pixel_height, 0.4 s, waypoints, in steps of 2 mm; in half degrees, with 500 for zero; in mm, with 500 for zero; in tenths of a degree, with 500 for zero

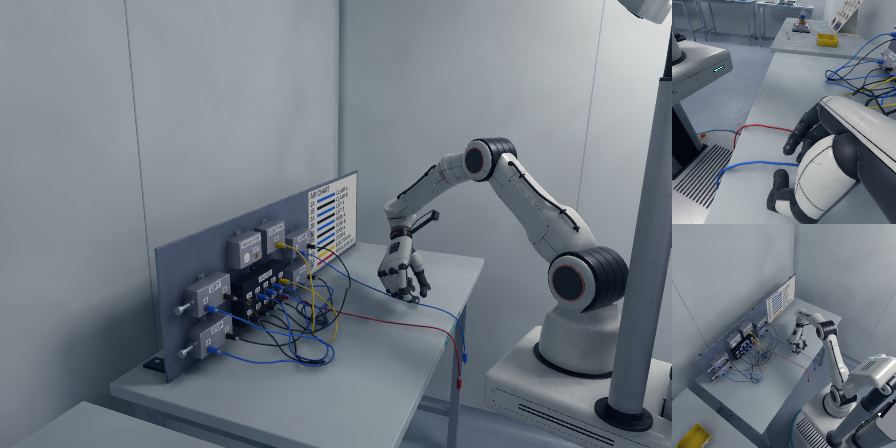R 244 584 1348, 41 87 -29, -57 0 -82, 12, tips 24 43 155, 24 91 156, 9 61 105, -14 57 94, -31 55 84. Base. Camera 1471, 0 26 97, 100 -1 0

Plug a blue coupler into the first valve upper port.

R430304441501499500498t501501500i500499500m500501501r500500499l501500500 B500500500
